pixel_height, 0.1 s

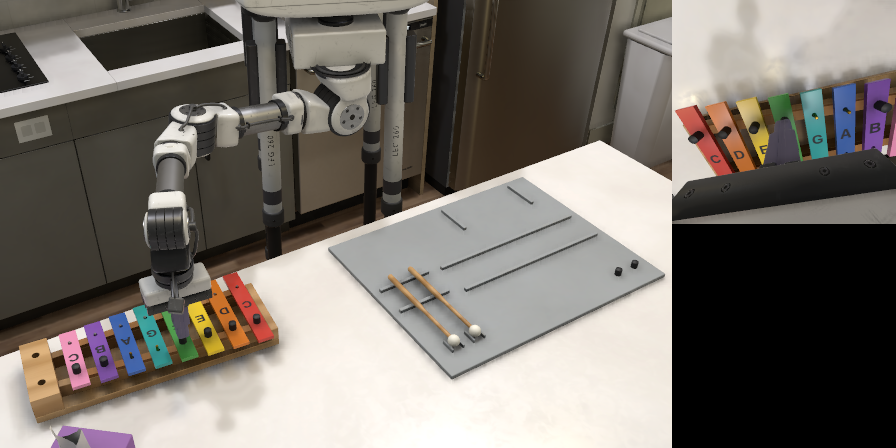R -273 948 991, -1 100 1, -90 -1 -43, 0. Base. Camera 1041, 0 59 81, 100 0 0

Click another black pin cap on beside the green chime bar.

R181330088 B500500500
